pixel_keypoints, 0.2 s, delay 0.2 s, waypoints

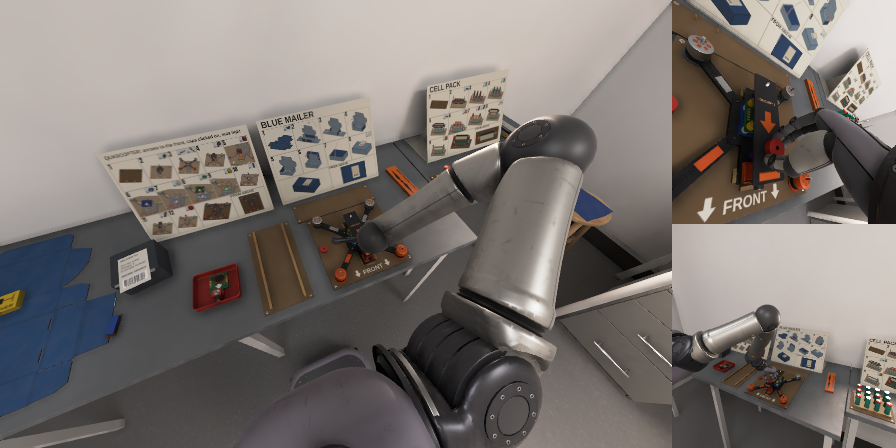R 95 52 682, -1 57 82, 28 -79 55, 18, tips 13 22 105, 19 53 105, 5 52 104, -9 37 47. Base. Head -22 55. Camera 664, 0 -57 -82

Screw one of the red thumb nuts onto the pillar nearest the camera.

R534490499526526514533523486t504516496i500494498m501496499r500499500 B500500500
